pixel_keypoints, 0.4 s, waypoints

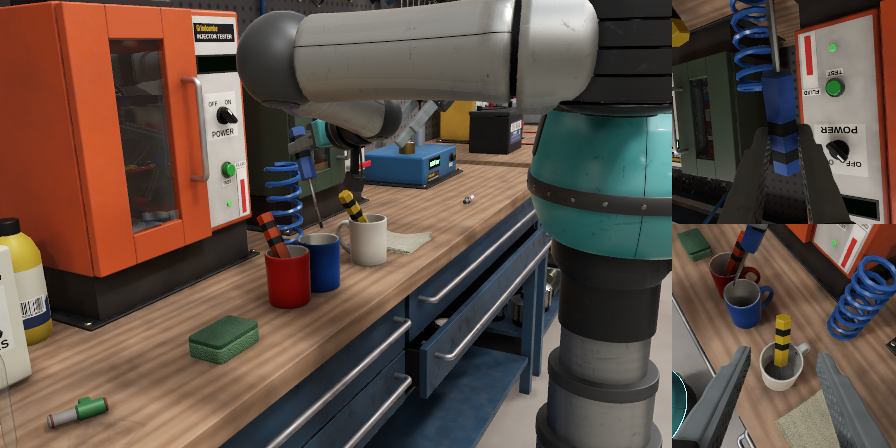R 106 -158 1143, -64 77 -5, -36 -24 90, 56. L -55 -129 1037, -48 7 87, -86 18 -48, 22. Camera 384, -4 -96 -26

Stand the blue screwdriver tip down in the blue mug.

R597297500 L503416512463432516473429506
